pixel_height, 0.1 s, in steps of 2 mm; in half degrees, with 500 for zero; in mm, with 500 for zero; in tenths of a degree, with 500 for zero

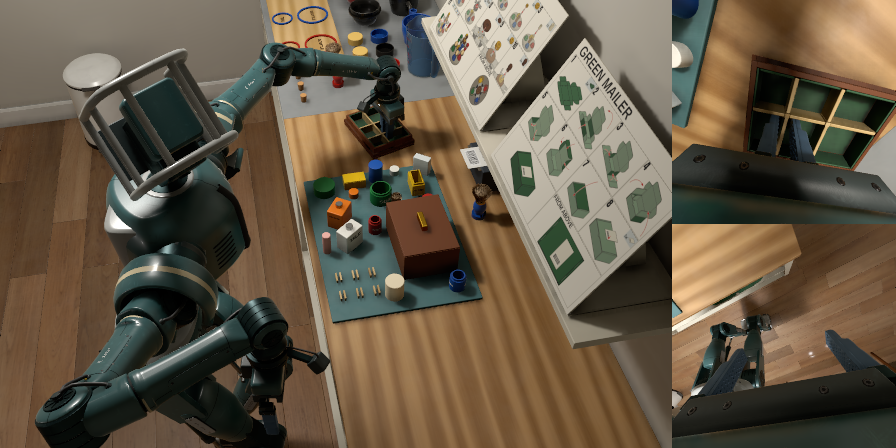R -144 1123 665, 0 100 0, -4 0 -100, 110. L 92 1361 1633, 1 100 0, -45 0 90, 16. Base. Camera 2242, -3 73 69, 100 4 0

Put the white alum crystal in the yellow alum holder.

R275395560 L386127449500500501500 B500500500
